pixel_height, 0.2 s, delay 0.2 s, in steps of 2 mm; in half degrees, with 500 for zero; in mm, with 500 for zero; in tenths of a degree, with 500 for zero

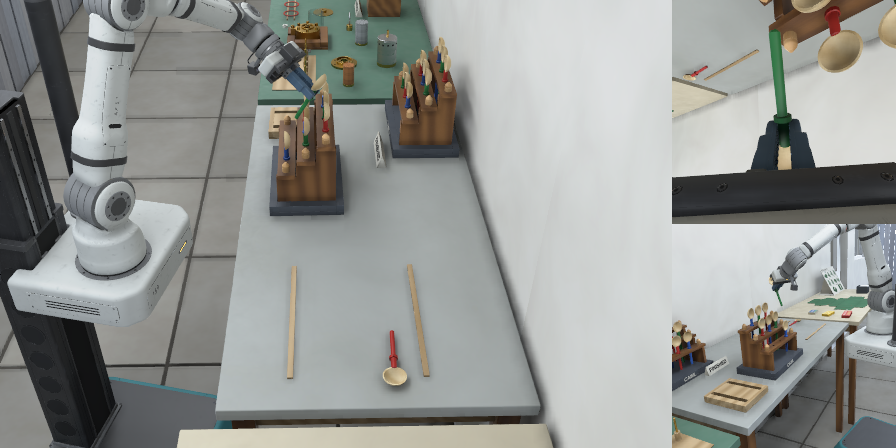R -57 784 1548, 70 59 -40, 50 0 87, 11. Base. Camera 1969, 0 60 80, 100 0 0

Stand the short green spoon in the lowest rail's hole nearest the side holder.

R293071596490474478489 B500500500
